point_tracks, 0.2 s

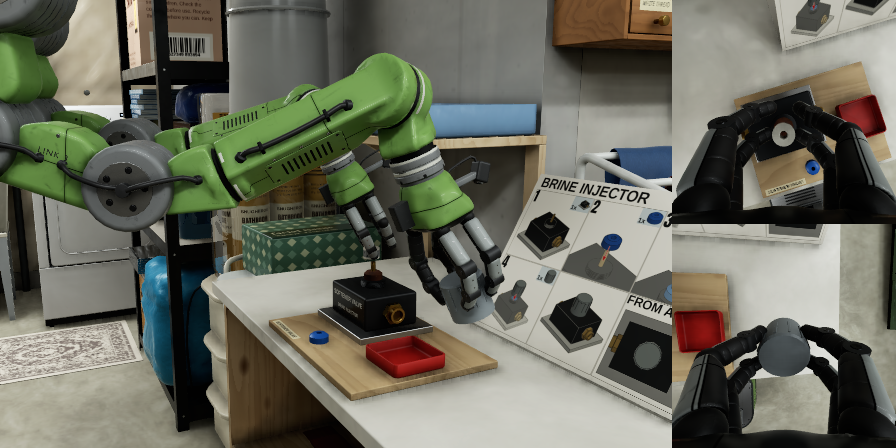R 156 80 783, 38 90 20, 42 3 -91, 35, tips 19 -25 146, 18 25 146, -18 25 146, -18 -25 146. L 74 33 1115, 45 86 22, 12 19 -97, 17, tips 18 17 146, 18 -16 147, -18 -20 148, -18 20 148. Base. Camera 403, -1 -98 -19
0: (429.3, 198.9, 0.758)
1: (450.6, 286.3, 0.807)
2: (477.7, 291.8, 0.758)
3: (0.019, -0.025, 0.146)
4: (0.018, 0.025, 0.146)
5: (-0.018, 0.025, 0.146)
6: (-0.018, -0.025, 0.146)
10: (346.9, 181.4, 1.089)
11: (379.9, 244.7, 1.097)
12: (375.9, 240.0, 1.134)
13: (0.018, 0.017, 0.146)
14: (0.018, -0.016, 0.147)
15: (-0.018, -0.020, 0.148)
16: (-0.018, 0.020, 0.148)
base: (0.000, 0.000, 0.000)

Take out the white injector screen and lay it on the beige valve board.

0: (429.2, 198.8, 0.758)
1: (454.1, 286.9, 0.801)
2: (473.7, 290.9, 0.765)
3: (0.018, -0.009, 0.141)
4: (0.022, 0.000, 0.136)
5: (-0.014, 0.001, 0.137)
6: (-0.014, 0.000, 0.136)
10: (322.1, 183.2, 1.084)
11: (355.7, 246.5, 1.095)
12: (351.1, 241.7, 1.132)
14: (0.018, -0.017, 0.147)
15: (-0.018, -0.016, 0.147)
16: (-0.018, 0.016, 0.147)
